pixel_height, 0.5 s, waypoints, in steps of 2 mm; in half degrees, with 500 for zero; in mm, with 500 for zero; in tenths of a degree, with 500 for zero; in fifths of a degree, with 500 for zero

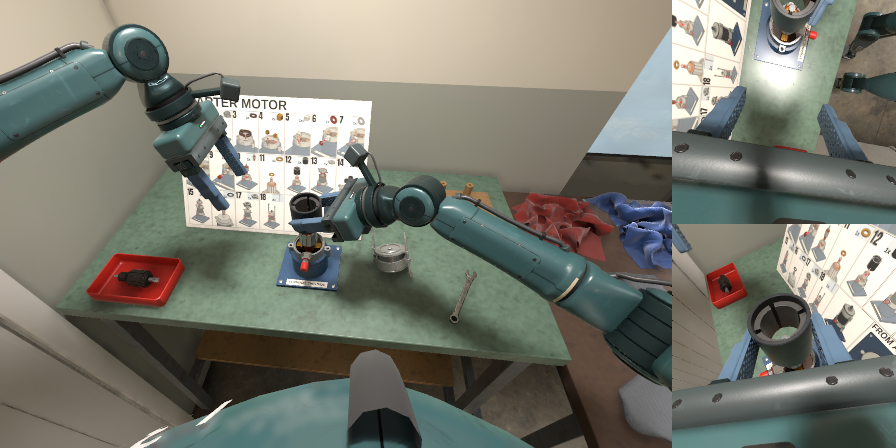R -51 389 406, -81 46 36, 40 0 91, 56. L -177 327 409, 34 94 -4, -11 0 -99, 80. Base. Head 6 46. Camera 1399, 0 72 70, 100 0 0

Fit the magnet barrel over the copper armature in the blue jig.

R307217499500500500490 L229184536 B500500500 E500499
